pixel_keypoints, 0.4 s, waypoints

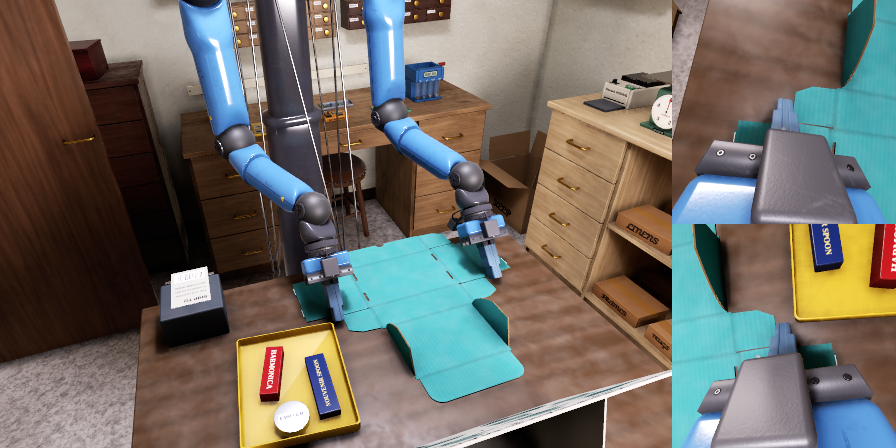R 3 185 931, 23 97 -12, -95 20 -23, 0. L 352 109 1017, 24 96 -13, -95 21 -23, 0. Base. Camera 1536, -5 -84 -54

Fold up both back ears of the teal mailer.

R492530486511614487502618487 L638481483648561482656558482
